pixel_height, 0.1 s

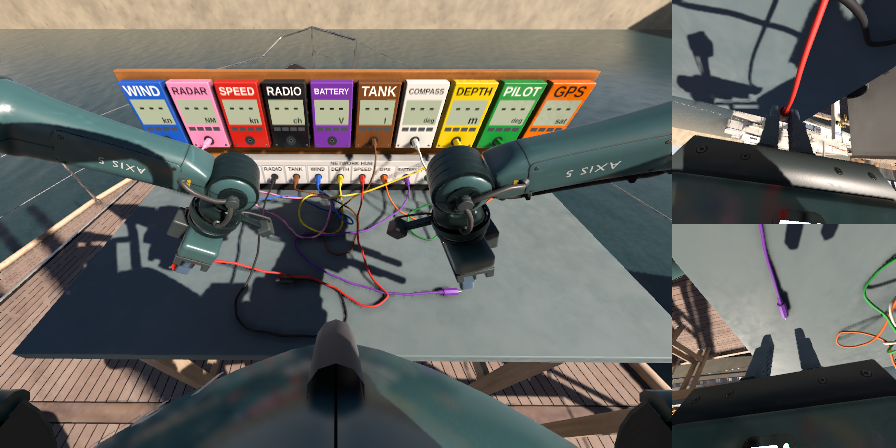R 217 360 232, 37 93 0, -1 0 100, 31. L -264 355 250, -63 78 -6, 11 1 -99, 13. Base. Head 0 46. Camera 441, 0 72 70, 100 0 0

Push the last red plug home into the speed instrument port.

R461272081 L184224140499526489487
